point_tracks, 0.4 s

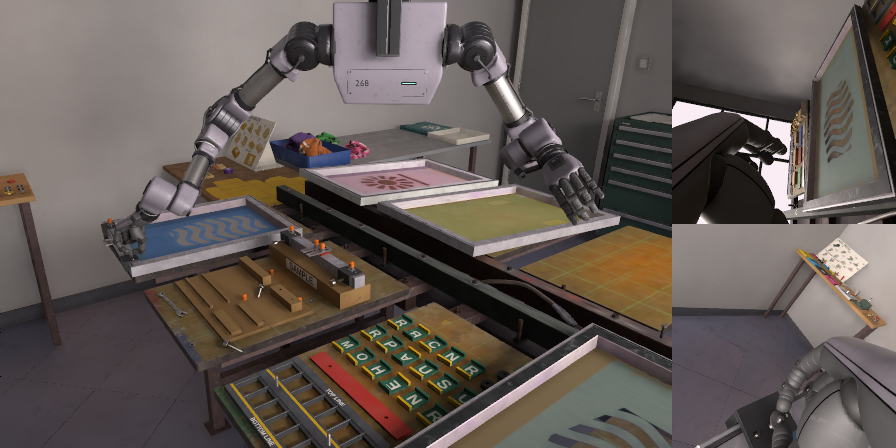R -584 85 1499, -4 93 36, -91 -18 36, 4, tips 15 32 108, 22 58 110, 5 44 64, -12 42 57, -28 40 52. L 512 -18 1100, 49 86 -17, 45 -8 89, 96, tips 15 12 123, 26 -105 124, 5 -106 125, -16 -106 122, -40 -102 103. Base. Camera 668, 0 -93 -36
0: (126.4, 213.2, 1.456)
1: (133.9, 253.5, 1.495)
2: (127.4, 251.8, 1.503)
3: (0.015, 0.032, 0.108)
4: (0.022, 0.058, 0.110)
5: (0.005, 0.044, 0.064)
6: (-0.012, 0.042, 0.057)
7: (-0.028, 0.040, 0.052)
10: (547.2, 166.4, 1.121)
11: (579.8, 212.7, 1.152)
12: (578.0, 216.1, 1.049)
13: (0.015, 0.012, 0.123)
14: (0.026, -0.105, 0.124)
15: (0.005, -0.106, 0.125)
16: (-0.016, -0.106, 0.122)
17: (-0.040, -0.102, 0.103)
base: (0.000, 0.000, 0.000)

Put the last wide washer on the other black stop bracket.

0: (126.7, 216.7, 1.459)
1: (133.7, 256.6, 1.498)
2: (128.3, 255.2, 1.506)
3: (0.016, 0.037, 0.106)
4: (0.021, 0.053, 0.108)
7: (-0.027, 0.040, 0.052)
10: (547.2, 166.4, 1.121)
11: (579.9, 212.7, 1.152)
12: (578.1, 216.1, 1.048)
